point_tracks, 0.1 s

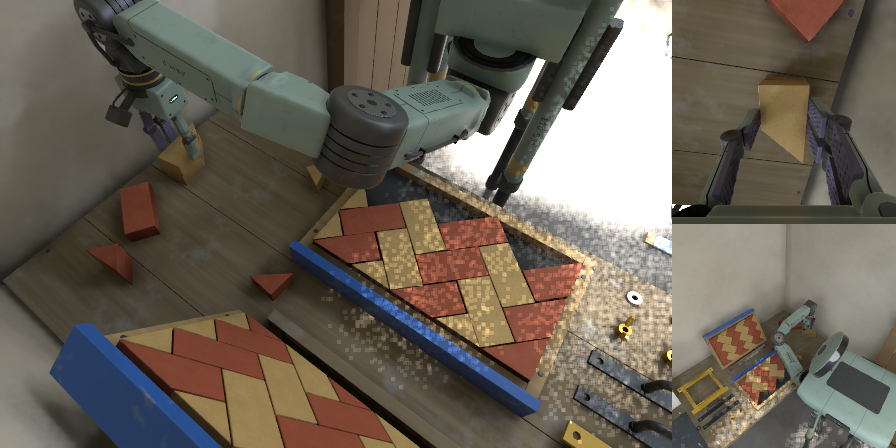R -286 -145 731, 0 53 85, -88 -40 25, 50. Base. Camera 1454, -1 -54 -84
0: (151.8, 89.6, 0.630)
1: (192.8, 150.1, 0.722)
2: (162.5, 136.7, 0.740)
base: (0.000, 0.000, 0.000)

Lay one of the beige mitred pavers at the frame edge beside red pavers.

0: (150.9, 88.0, 0.627)
1: (190.4, 148.1, 0.721)
2: (163.8, 136.4, 0.737)
